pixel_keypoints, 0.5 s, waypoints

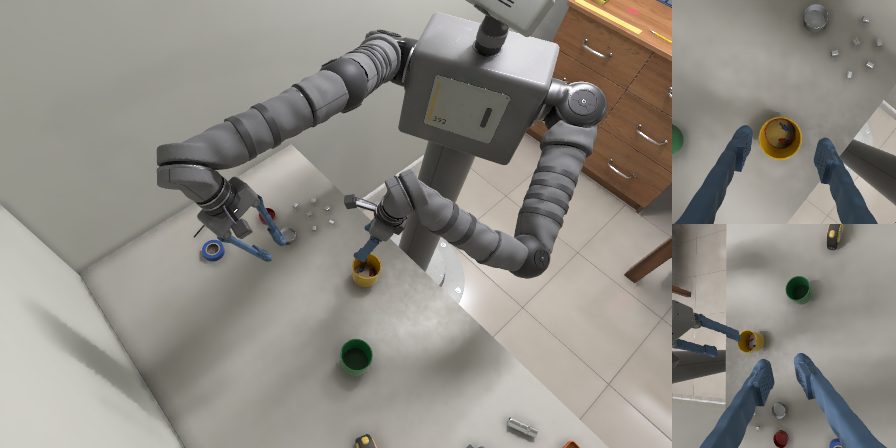R -129 44 881, 43 53 73, -64 75 -16, 24. L 77 45 1115, -26 43 86, 35 -79 50, 70. Camera 1163, 2 -52 -85

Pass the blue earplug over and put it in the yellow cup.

done
